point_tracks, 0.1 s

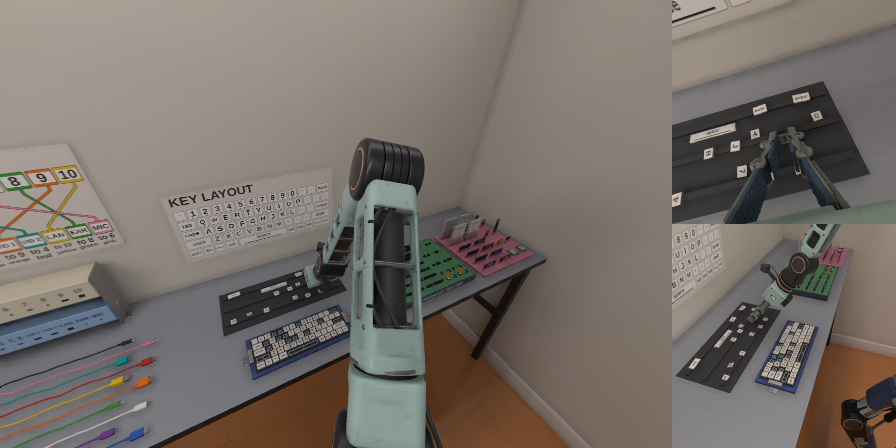R -82 208 922, -25 37 90, 91 -23 34, 16. Camera 716, 0 -83 -56
0: (318.5, 274.4, 0.815)
1: (307.6, 282.2, 0.916)
2: (316.9, 279.1, 0.929)

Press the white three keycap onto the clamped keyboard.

0: (318.5, 274.5, 0.814)
1: (308.3, 281.7, 0.917)
2: (316.1, 279.2, 0.927)
